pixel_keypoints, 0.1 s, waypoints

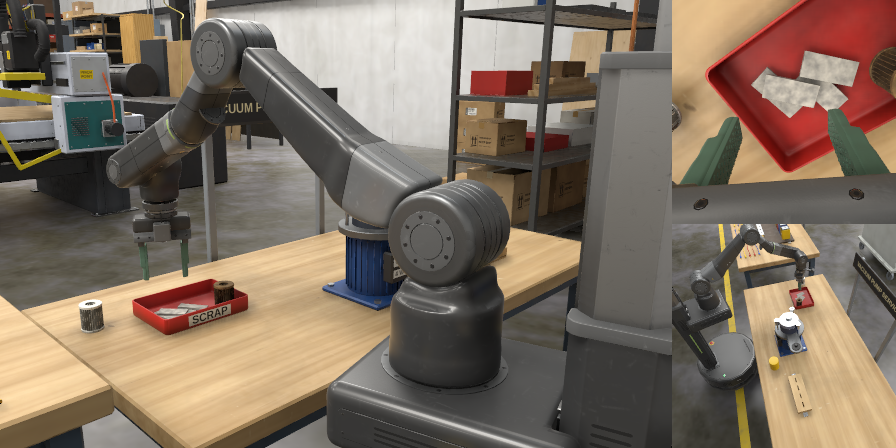R -352 99 1266, 1 97 25, 97 -7 25, 66. Base. Camera 514, 0 -97 -25

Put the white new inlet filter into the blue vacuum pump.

R274496470257585471301580470 B500501500
